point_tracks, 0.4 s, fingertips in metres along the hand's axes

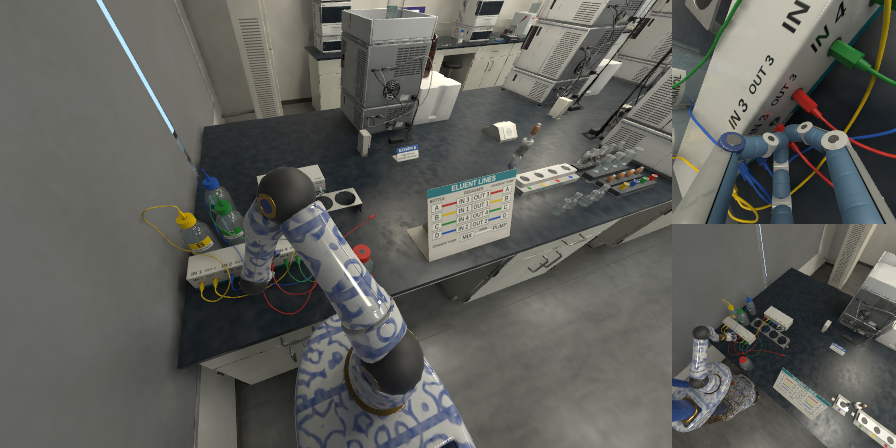R -285 179 835, -27 11 96, 34 94 -2, 0, tips 0 -3 138, 10 3 143, -10 2 143. Base. Camera 796, 0 -66 -75
0: (256.5, 274.3, 0.720)
1: (257.7, 268.4, 0.835)
2: (259.5, 273.4, 0.835)
3 thumb: (0.000, -0.003, 0.138)
4 index: (0.010, 0.003, 0.143)
5 middle: (-0.010, 0.002, 0.143)
base: (0.000, 0.000, 0.000)

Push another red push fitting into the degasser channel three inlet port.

0: (256.3, 272.1, 0.725)
1: (256.6, 263.9, 0.840)
2: (260.2, 274.3, 0.840)
3 thumb: (0.000, 0.010, 0.129)
4 index: (-0.021, -0.011, 0.116)
5 middle: (0.020, -0.012, 0.117)
